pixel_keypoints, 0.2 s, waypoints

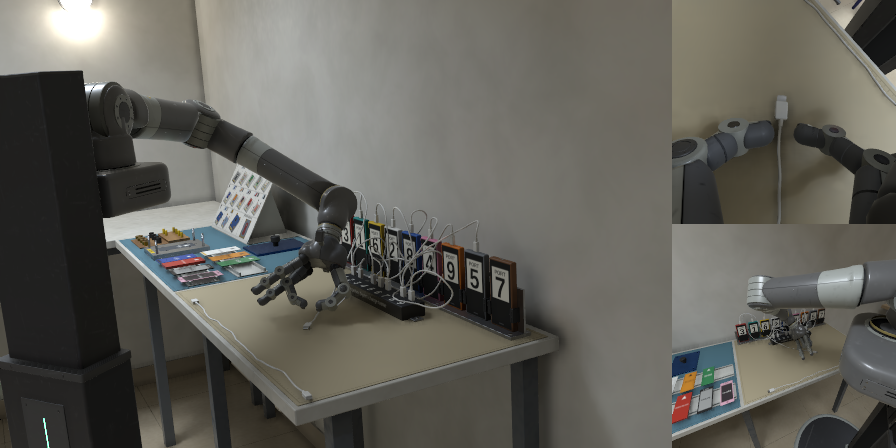R -57 188 1641, -21 86 -46, -97 -11 22, 18, tips 0 -22 158, 30 124 157, 0 20 160, -30 124 157. Base. Camera 537, -7 -98 -19

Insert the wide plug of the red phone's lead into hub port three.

R483567495482640494463636495t500500500i500501500m500501500r500500500
